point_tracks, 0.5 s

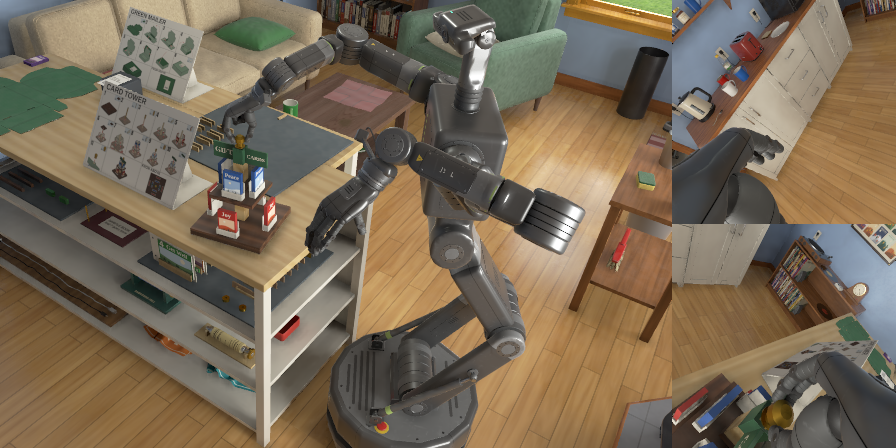R -271 -243 1739, -8 79 60, -99 -11 2, 22, tips 12 29 124, 24 64 125, 7 66 125, -10 43 56, -22 42 51. L 1 25 1239, -7 79 61, 89 -22 39, 96, tips 15 12 123, 21 -106 124, 4 -106 125, -13 -107 122, -28 -104 102. Base. Camera 1183, 7 -79 -60
0: (238.3, 98.2, 1.667)
1: (246.4, 137.9, 1.739)
2: (231.7, 136.3, 1.740)
3: (0.012, 0.029, 0.124)
4: (0.024, 0.064, 0.125)
5: (0.007, 0.066, 0.125)
6: (-0.010, 0.043, 0.056)
7: (-0.022, 0.042, 0.051)
10: (339.9, 185.8, 1.167)
11: (360.7, 228.8, 1.262)
12: (309.2, 242.0, 1.216)
13: (0.015, 0.012, 0.123)
14: (0.021, -0.106, 0.124)
15: (0.004, -0.106, 0.125)
16: (-0.013, -0.107, 0.122)
17: (-0.028, -0.104, 0.102)
base: (0.000, 0.000, 0.000)

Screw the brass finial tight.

0: (238.3, 98.0, 1.668)
1: (243.7, 137.7, 1.739)
2: (234.6, 136.4, 1.741)
3: (0.023, 0.053, 0.116)
4: (0.021, 0.053, 0.122)
5: (0.006, 0.052, 0.119)
10: (340.0, 185.7, 1.167)
11: (360.8, 228.7, 1.262)
12: (309.3, 241.9, 1.217)
